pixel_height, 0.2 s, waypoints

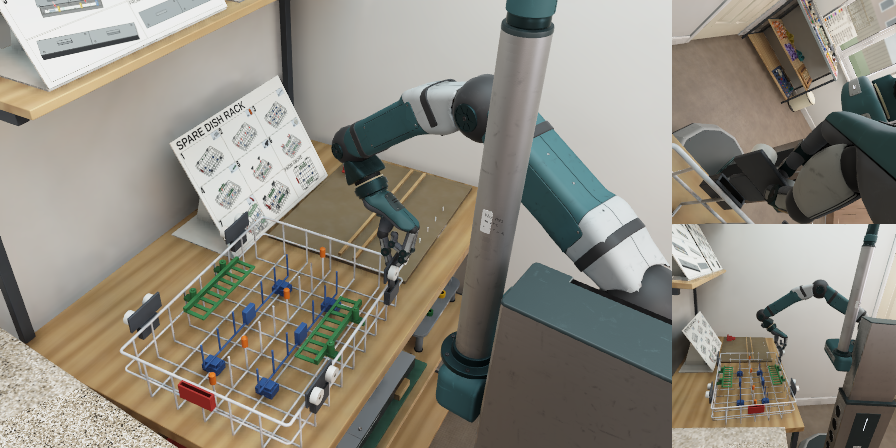R 112 833 1032, -12 95 -29, 86 -4 -50, 0, tips 16 39 123, 17 55 124, 7 45 63. Base. Camera 998, 0 58 81, 100 0 0

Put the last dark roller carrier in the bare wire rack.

R392262161500500500500t501507498i501493497 B500500500
